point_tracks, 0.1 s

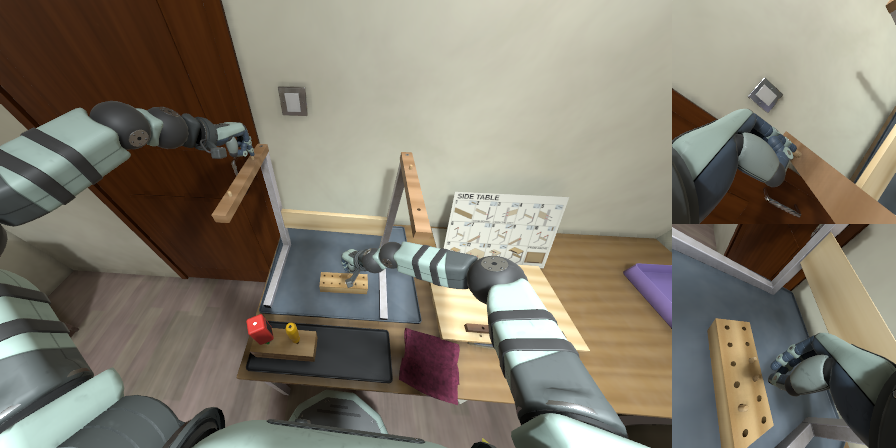R 47 165 816, 0 67 75, -54 -63 56, 2, tips 12 32 104, 19 47 106, 6 46 105, -9 34 55. L -226 -187 593, 23 40 89, -36 88 -31, 0, tips 18 -37 67, 14 -40 105, 5 -36 62, -8 -34 55. Base. Head 6 48. Camera 822, 0 -67 -74
0: (349.3, 249.2, 0.726)
1: (349.6, 270.5, 0.809)
2: (346.2, 266.0, 0.822)
3: (0.012, 0.032, 0.104)
4: (0.019, 0.047, 0.106)
5: (0.006, 0.046, 0.105)
6: (-0.009, 0.034, 0.055)
10: (218.0, 114.5, 0.486)
11: (247.8, 155.2, 0.589)
12: (251.4, 149.3, 0.596)
13: (0.018, -0.037, 0.067)
14: (0.014, -0.040, 0.105)
15: (0.005, -0.036, 0.062)
16: (-0.008, -0.034, 0.055)
base: (0.000, 0.000, 0.000)
head: (0.097, 0.835)

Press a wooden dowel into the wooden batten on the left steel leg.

0: (349.1, 249.0, 0.728)
1: (349.5, 270.3, 0.811)
2: (346.1, 265.9, 0.824)
5: (0.006, 0.047, 0.105)
10: (222.2, 124.3, 0.506)
11: (249.6, 163.0, 0.608)
12: (253.2, 157.3, 0.614)
14: (0.013, -0.045, 0.105)
